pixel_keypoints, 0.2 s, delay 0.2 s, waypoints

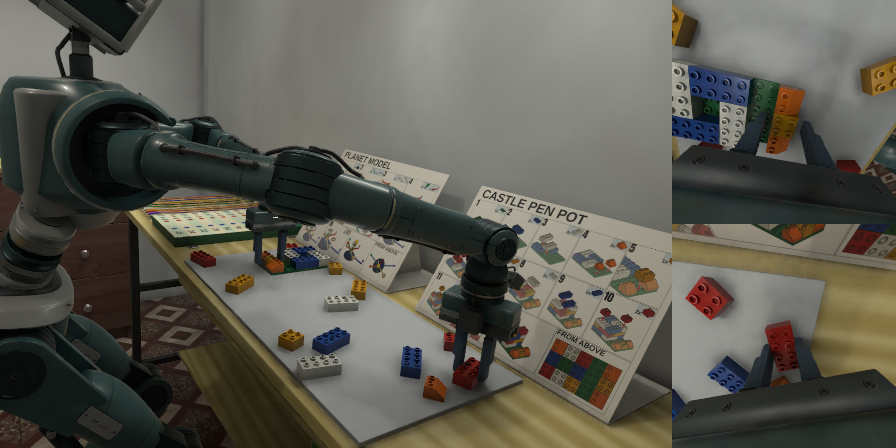R 214 228 799, -7 96 26, 79 21 -57, 30. L -160 80 1213, -8 96 26, -84 8 -53, 48. Base. Camera 441, 8 -96 -26

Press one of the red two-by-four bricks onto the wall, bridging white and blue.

R631557528614657517625663539 L420455493405531493432527494 B500500500
